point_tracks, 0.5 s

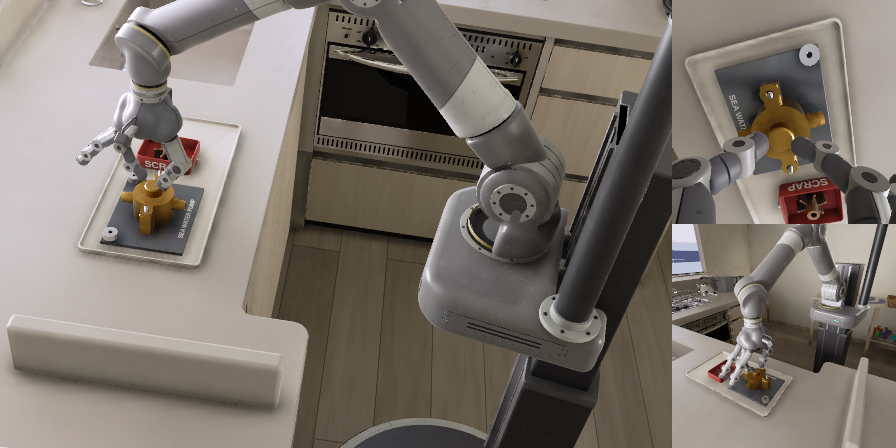R -334 -88 1628, -13 74 66, -92 -34 21, 21, tips 0 -28 174, 30 118 162, 0 17 175, -30 120 161. Camera 1150, 11 -74 -66
0: (148.4, 119.3, 1.548)
1: (159.1, 177.7, 1.623)
2: (138.9, 170.0, 1.632)
3: (0.000, -0.028, 0.174)
4: (0.030, 0.118, 0.162)
5: (0.000, 0.017, 0.175)
6: (-0.030, 0.120, 0.161)

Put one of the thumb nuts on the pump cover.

0: (107.8, 148.7, 1.510)
1: (125.3, 207.2, 1.586)
2: (96.7, 199.3, 1.592)
3: (0.000, -0.030, 0.175)
4: (0.030, 0.124, 0.157)
5: (0.000, 0.027, 0.178)
6: (-0.030, 0.126, 0.157)
